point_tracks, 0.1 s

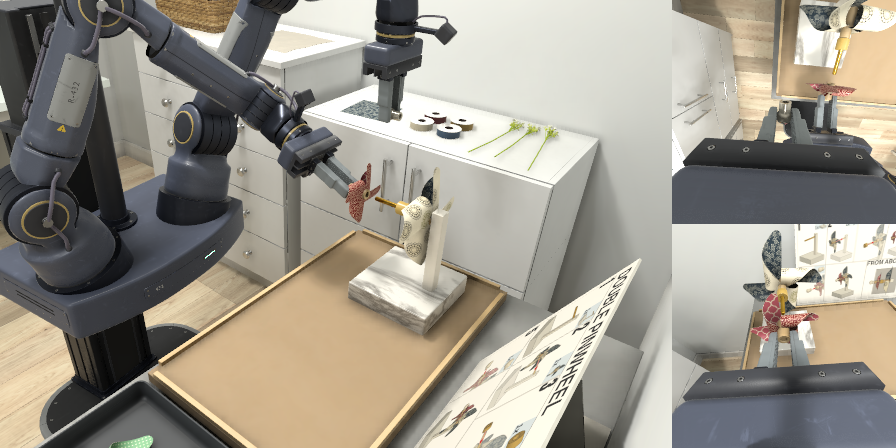R 21 -64 920, 70 67 -24, -61 39 -69, 17. L 93 -194 929, -3 86 51, -61 39 -69, 19. Base. Camera 600, 3 -86 -51
0: (299.7, 142.1, 0.949)
1: (353.5, 182.5, 0.933)
2: (340.9, 189.8, 0.908)
10: (394.0, 40.7, 0.867)
11: (382.1, 114.6, 0.915)
12: (394.4, 109.0, 0.942)
base: (0.000, 0.000, 0.000)

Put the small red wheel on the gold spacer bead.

0: (303.1, 143.2, 0.945)
1: (354.5, 185.2, 0.923)
2: (347.7, 189.2, 0.910)
10: (393.9, 40.7, 0.867)
11: (385.2, 113.2, 0.921)
12: (391.4, 110.4, 0.935)
